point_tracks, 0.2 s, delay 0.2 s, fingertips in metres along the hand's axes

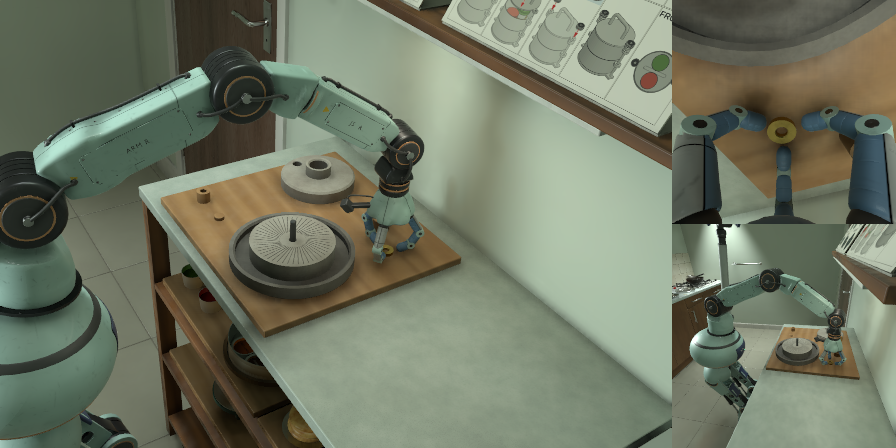R 102 55 1556, -6 82 58, 37 -51 77, 43, tips 0 -30 133, 26 14 132, -26 15 133. Base. Camera 1803, 6 -82 -57
0: (390.9, 201.2, 1.487)
1: (379.6, 258.1, 1.532)
2: (389.6, 241.5, 1.580)
3 thumb: (0.000, -0.030, 0.133)
4 index: (0.026, 0.014, 0.132)
5 middle: (-0.026, 0.015, 0.133)
base: (0.000, 0.000, 0.000)

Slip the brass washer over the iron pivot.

0: (390.6, 201.6, 1.486)
1: (380.3, 257.1, 1.535)
2: (388.6, 243.2, 1.576)
3 thumb: (0.000, -0.024, 0.133)
4 index: (0.022, 0.012, 0.133)
5 middle: (-0.021, 0.013, 0.133)
